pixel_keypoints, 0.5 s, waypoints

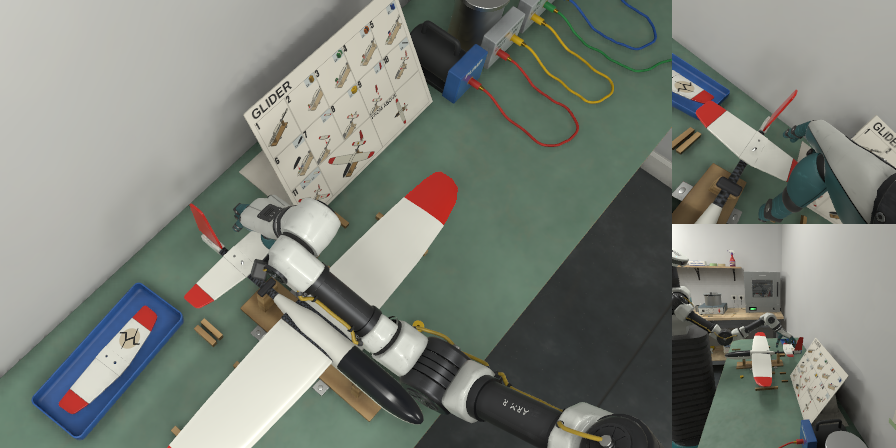R -133 34 1398, -3 43 90, -76 -60 26, 96, tips 15 -12 122, 24 105 125, 6 106 125, -10 40 66, -22 39 60. Base. Camera 1441, 3 -43 -90

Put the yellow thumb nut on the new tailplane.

R463513485473568497440514483t499521502i500487501m500483500r500500500l500500500 B500500500
